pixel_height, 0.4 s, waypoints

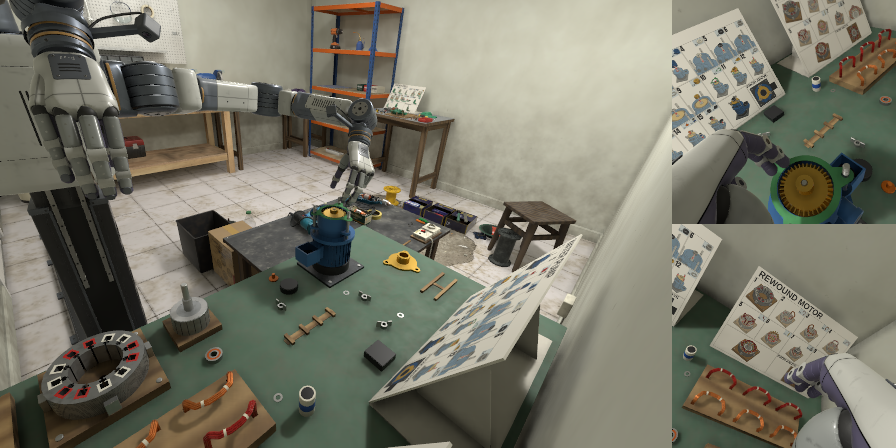R -282 150 389, 1 100 0, 59 0 -81, 96, tips 15 -12 123, 21 106 124, 4 106 125, -13 107 122, -28 104 102. L 31 316 766, -40 91 -11, -36 -4 93, 79, tips 15 1 124, 24 -93 125, 6 -94 125, -10 -40 66, -21 -39 60. Base. Camera 537, 3 48 88, 100 -6 0

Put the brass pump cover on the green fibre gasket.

R114170387r500500500 L370201197508460485480t500485500i500510500m500510500r500499498l500500498 B500500500
